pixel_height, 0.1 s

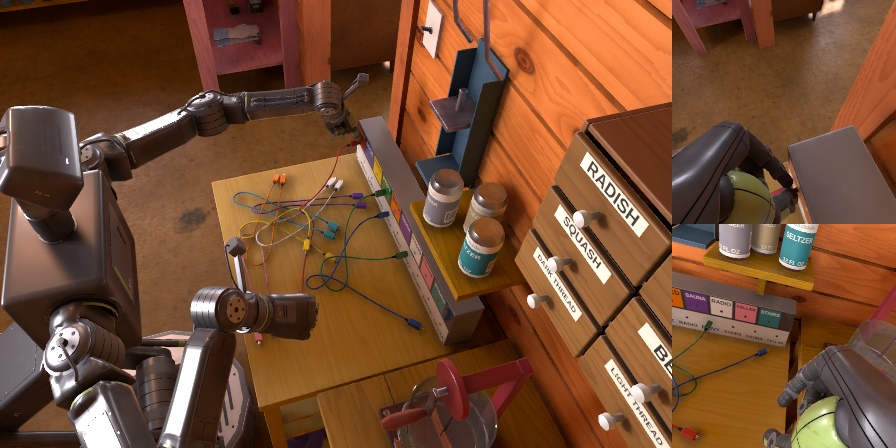R -65 871 486, -2 93 38, 100 0 5, 12, tips 15 28 124, 15 66 125, 7 44 74, -10 40 66, -22 40 59. L 70 1013 1115, 52 84 -14, 29 -33 -90, 0, tips 15 -43 122, 16 -60 125, 6 -44 68, -10 -42 60, -21 -40 55. Base. Camera 1125, 1 78 62, 100 -1 0

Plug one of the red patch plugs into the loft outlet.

R295312253500500500500t499500500i500500500m500500499r500500500l500500500 L356136111500501499500t500506501i500504498m500501503r500500501l500500502 B500500500
